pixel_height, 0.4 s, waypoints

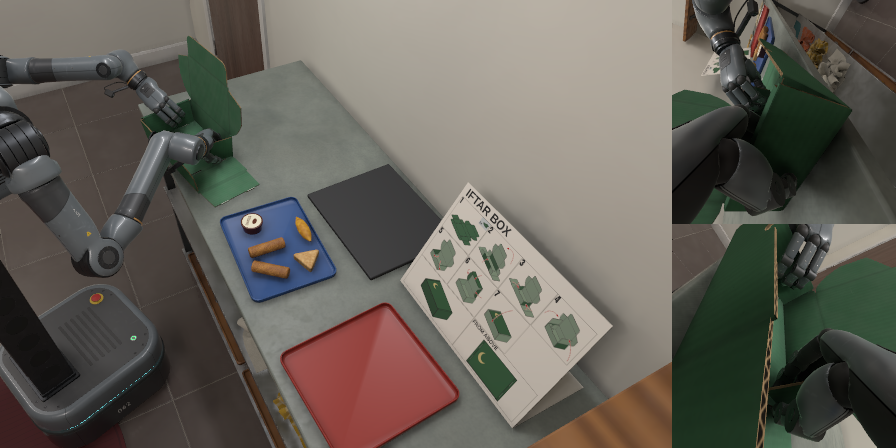R -349 1109 1314, 39 87 30, -30 -19 94, 6, tips 14 36 122, 24 57 123, 6 60 123, -14 63 122. L -511 1098 1485, 45 87 20, -59 11 80, 15, tips 18 -40 120, 26 -71 124, 6 -70 124, -15 -71 120. Base. Camera 1128, 0 73 69, 100 0 0

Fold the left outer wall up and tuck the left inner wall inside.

R215161004497500501498t500501500i500497499m500501500r500499500 L171117032503501494485t502482492i499516496m500509498r500503500
